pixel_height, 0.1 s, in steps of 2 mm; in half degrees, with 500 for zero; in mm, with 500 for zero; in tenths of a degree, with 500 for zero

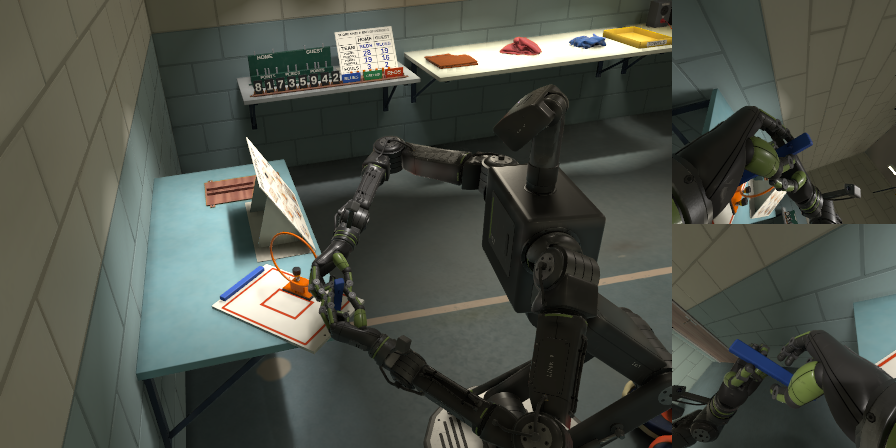R -46 804 1048, 25 46 -85, -96 3 -27, 38, tips 15 20 124, 24 73 126, 6 73 125, -10 40 66, -21 39 59. L -39 772 1008, -21 -49 85, 97 -2 23, 16, tips 15 -30 124, 25 -60 127, 6 -61 124, -10 -43 56, -22 -42 51. Base. Camera 1724, -3 51 86, 100 6 0

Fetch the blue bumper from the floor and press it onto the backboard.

R335293460500500500501t500500500i500500500m500500500r500500500l500500500 L338292476500500500485t505479493i497513496m499507497r500500500l500500500 B500500500
